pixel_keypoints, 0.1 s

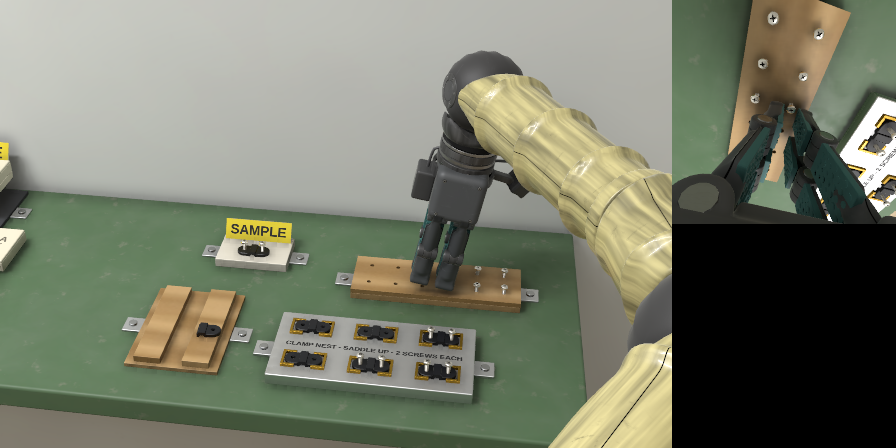R 116 51 1204, -17 82 54, -14 53 -84, 13. Camera 1533, 0 -84 -54

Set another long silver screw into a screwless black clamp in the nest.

R622439501598554501596578501
